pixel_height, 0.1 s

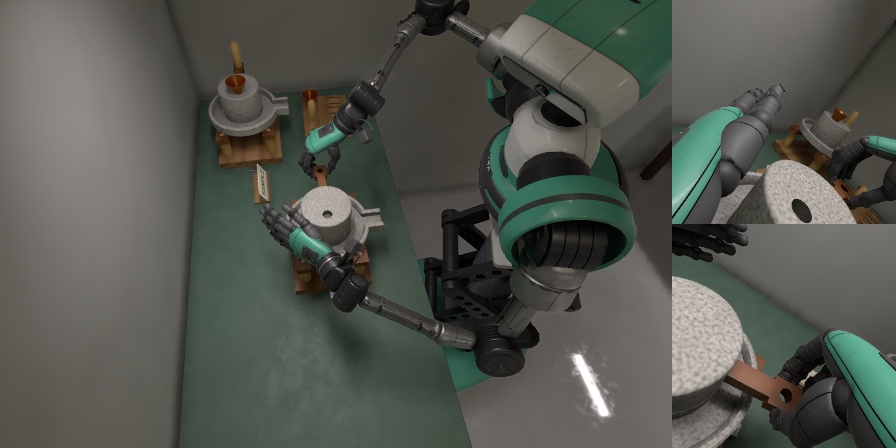R -40 771 677, -3 99 -11, -99 -4 -13, 25, tips 10 28 123, 17 68 126, 4 69 126, -13 61 122, -28 63 109. L -59 746 535, 7 24 97, 98 18 -11, 30, tips 55 -104 74, 27 -144 96, 4 -153 102, -18 -145 98, -40 -123 85. Base. Camera 976, 0 83 56, 100 0 0

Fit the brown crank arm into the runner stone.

R320172205500499500485t500512497i501492498m500496499r500501500l500500500 L310211230500500500499i500500500m500500499r500500500l500500500 B500500500
